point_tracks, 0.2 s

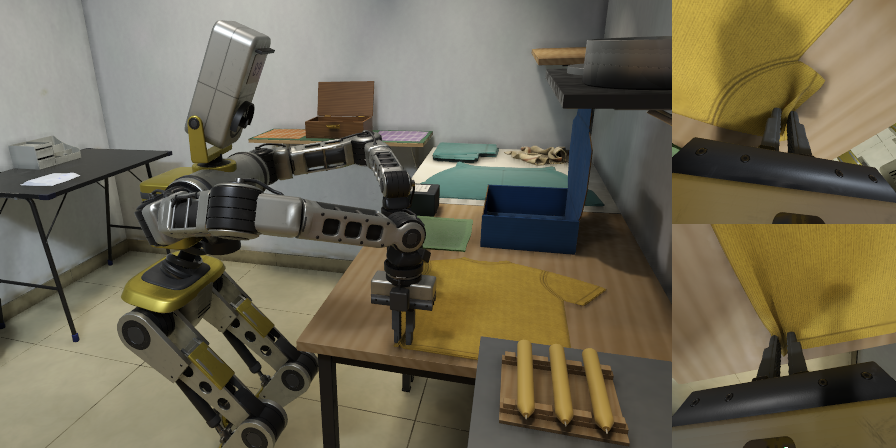R 127 210 969, 4 94 34, 95 7 -32, 11. L 146 105 1256, 5 94 34, -97 12 -21, 11. Base. Camera 1307, -4 -94 -34
0: (402.6, 277.3, 0.929)
1: (394.5, 334.1, 0.974)
2: (410.7, 336.4, 0.964)
10: (395.0, 219.7, 1.215)
11: (389.3, 267.2, 1.253)
12: (401.3, 265.4, 1.259)
base: (0.000, 0.000, 0.000)

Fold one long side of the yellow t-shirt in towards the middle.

0: (403.1, 278.5, 0.928)
1: (395.4, 335.1, 0.974)
2: (410.0, 337.3, 0.965)
10: (395.4, 220.5, 1.216)
11: (390.0, 267.8, 1.254)
12: (400.8, 266.2, 1.259)
